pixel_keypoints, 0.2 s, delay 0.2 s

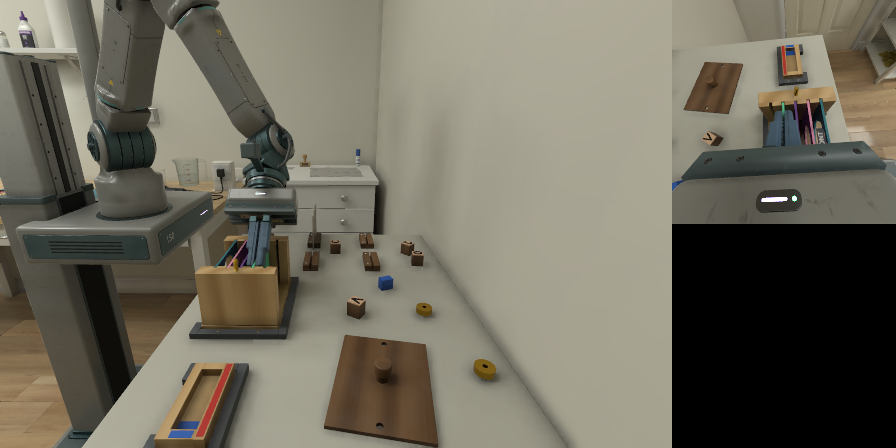R -122 57 503, -1 89 -46, -100 -1 0, 2. Base. Camera 316, 1 -95 -32

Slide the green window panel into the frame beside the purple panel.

R428456500431554501409554500 B500500500
